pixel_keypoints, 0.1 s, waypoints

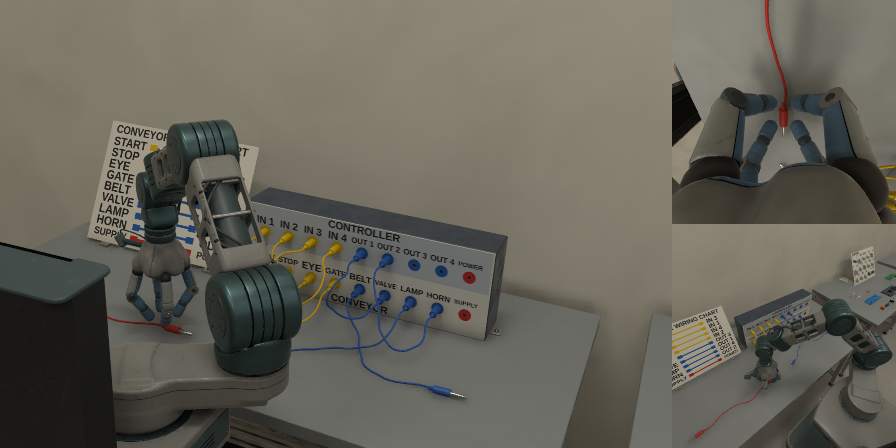R -346 174 1581, -5 92 38, 93 -9 34, 33, tips 0 -26 157, 26 0 157, 0 26 157, -27 0 157. Base. Camera 1625, 5 -92 -38

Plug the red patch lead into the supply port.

R325562506312645506341639507t500500500i500500500m500500500r500500500 B500500500
